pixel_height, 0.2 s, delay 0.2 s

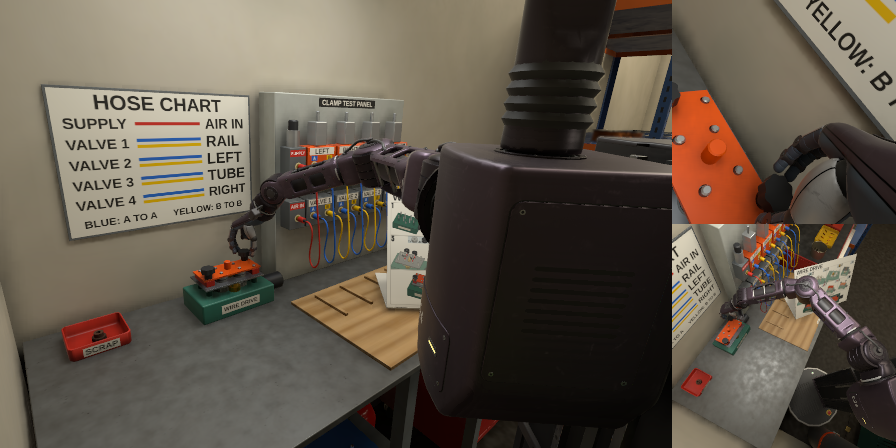R -226 375 923, 0 100 0, -89 0 46, 37, tips 13 14 105, 20 64 106, 5 65 106, -9 33 55, -19 34 49. Base. Camera 497, 1 30 95, 100 -4 0

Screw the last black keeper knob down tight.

R243250122500500500488t500505500i500494500m500494500r500500499l501499501 B500500500
